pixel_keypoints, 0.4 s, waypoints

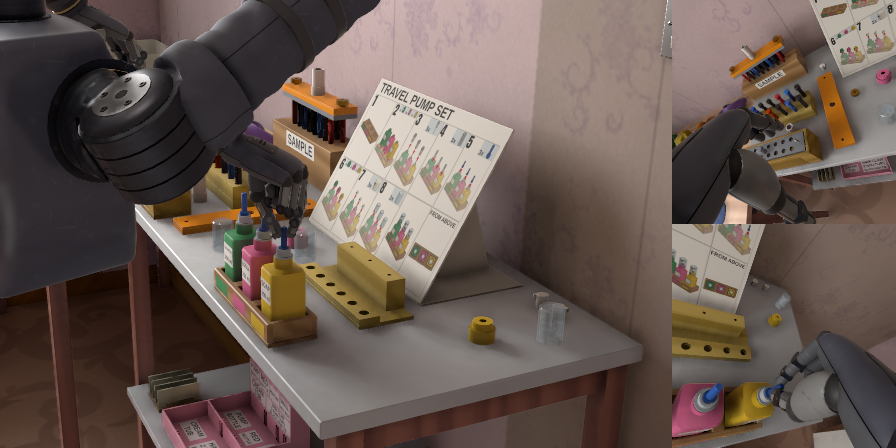R -69 6 1286, 7 94 33, 99 -4 -11, 0, tips 16 39 124, 17 56 126, 7 45 63, -10 43 56, -22 42 51. L -366 -230 1609, -1 94 34, -73 22 -65, 96, tips 15 12 123, 21 -106 124, 4 -106 125, -13 -107 122, -28 -104 102. Base. Camera 1413, 1 -94 -34

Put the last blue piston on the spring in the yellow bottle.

R439375501437508501456507500t500495500i499504500m500500500r500500500l501499500 L273179500 B500500500
